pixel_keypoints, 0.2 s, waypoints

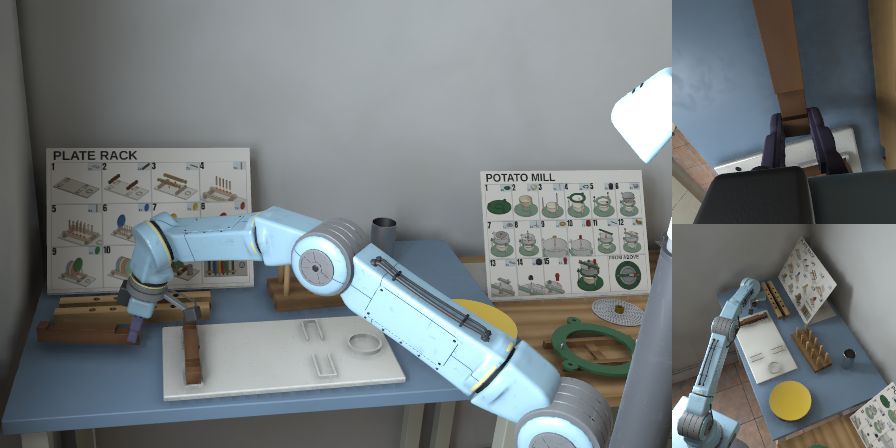R -361 196 1346, -33 87 37, -4 -41 91, 23. Camera 1638, 6 -91 -40

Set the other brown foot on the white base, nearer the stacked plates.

R322550486304640496307630480
